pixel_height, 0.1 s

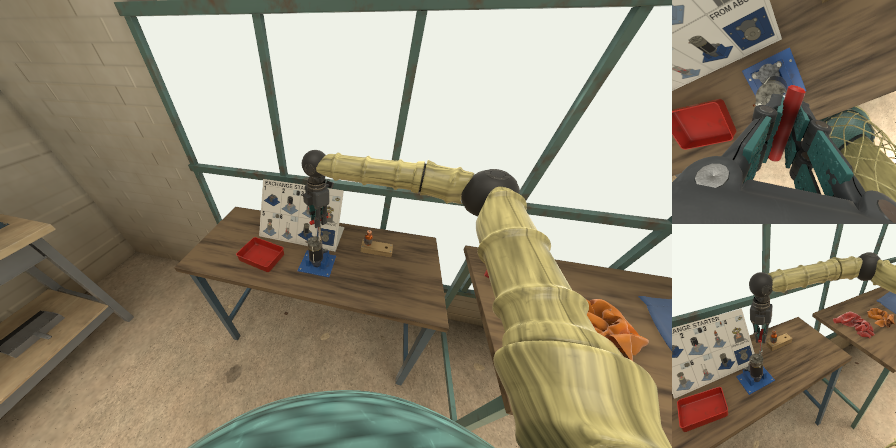R -66 545 669, 0 100 0, 58 0 -81, 14. Camera 822, 0 64 76, 100 0 0

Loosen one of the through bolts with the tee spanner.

R318220276500552500486
